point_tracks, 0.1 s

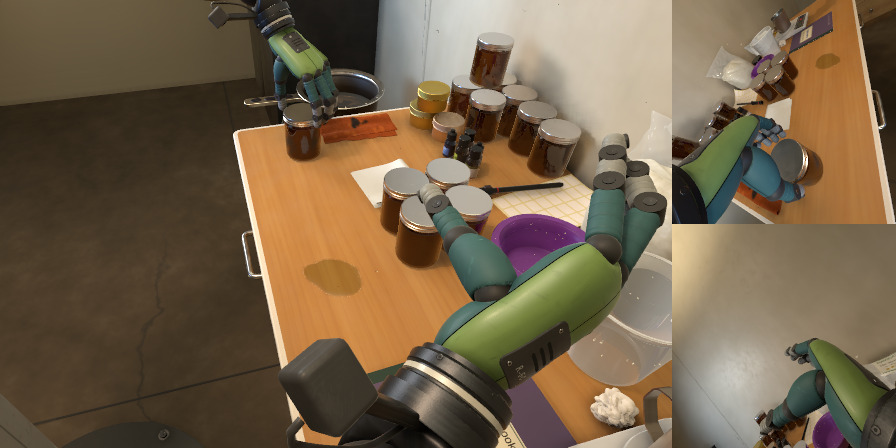R 122 -30 299, 8 -74 67, 92 -20 -34, 96, tips 15 -12 123, 21 106 124, 4 106 125, -13 107 122, -28 104 102. L -65 -207 823, 0 73 68, -77 -43 46, 77, tips 15 -1 124, 21 -92 126, 3 -93 125, -12 -93 122, -27 -91 108. Camera 1181, 1 -73 -68
0: (563.9, 342.8, 0.219)
1: (431.4, 197.1, 0.319)
2: (615.5, 155.9, 0.280)
3: (0.015, -0.012, 0.123)
4: (0.021, 0.106, 0.124)
5: (0.004, 0.106, 0.125)
6: (-0.013, 0.107, 0.122)
7: (-0.028, 0.104, 0.102)
10: (296.2, 45.0, 0.741)
11: (280.9, 102.2, 0.846)
12: (319.9, 119.0, 0.801)
13: (0.015, -0.001, 0.124)
14: (0.021, -0.092, 0.126)
15: (0.003, -0.093, 0.125)
16: (-0.012, -0.093, 0.122)
17: (-0.027, -0.091, 0.108)

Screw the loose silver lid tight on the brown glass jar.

0: (563.9, 342.9, 0.219)
1: (431.3, 197.2, 0.319)
2: (615.5, 156.0, 0.280)
10: (295.8, 36.4, 0.732)
11: (280.8, 95.8, 0.835)
12: (319.2, 111.4, 0.793)
13: (0.015, -0.005, 0.124)
14: (0.021, -0.090, 0.126)
15: (0.004, -0.090, 0.125)
16: (-0.012, -0.090, 0.122)
17: (-0.027, -0.088, 0.109)
